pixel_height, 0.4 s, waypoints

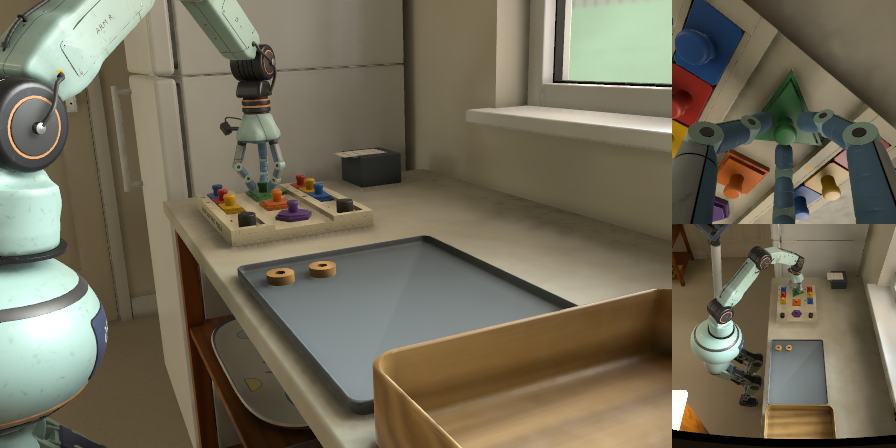R -173 267 1374, 0 100 0, 88 1 47, 29, tips 0 -22 146, 19 11 146, -20 11 147. Base. Camera 321, -1 26 97, 100 5 0

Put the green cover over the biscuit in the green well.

R260177064500501500503t500497500i501501501m499501500 B499500500
